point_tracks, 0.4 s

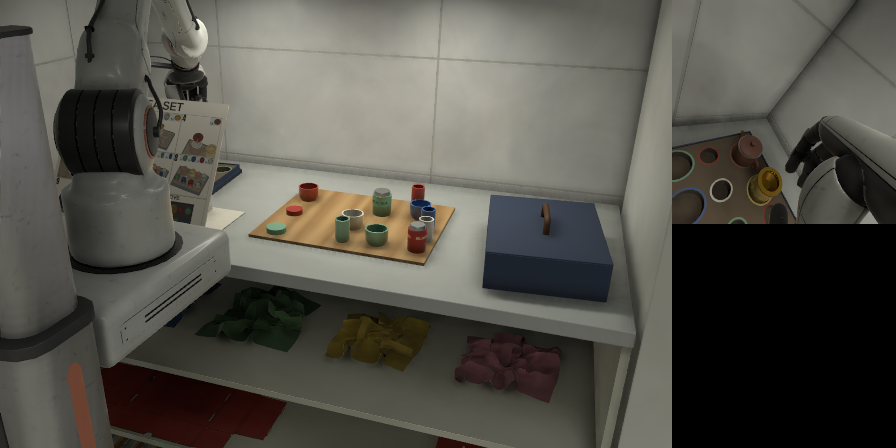R -403 -244 1681, -1 90 44, -29 -42 86, 28, tips 23 32 155, 24 101 157, 9 62 105, -14 58 93, -31 56 84. Base. Camera 580, 0 -92 -40
0: (175.1, 83.0, 1.629)
1: (180.4, 131.8, 1.661)
2: (178.8, 126.2, 1.702)
3: (0.023, 0.032, 0.155)
4: (0.024, 0.101, 0.157)
5: (0.009, 0.062, 0.105)
6: (-0.014, 0.058, 0.093)
7: (-0.031, 0.056, 0.084)
base: (0.000, 0.000, 0.000)

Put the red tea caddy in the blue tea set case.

0: (202.1, 86.9, 1.570)
1: (207.0, 137.4, 1.600)
2: (204.7, 131.8, 1.642)
3: (0.023, 0.033, 0.155)
4: (0.023, 0.101, 0.157)
6: (-0.014, 0.057, 0.094)
7: (-0.030, 0.055, 0.084)
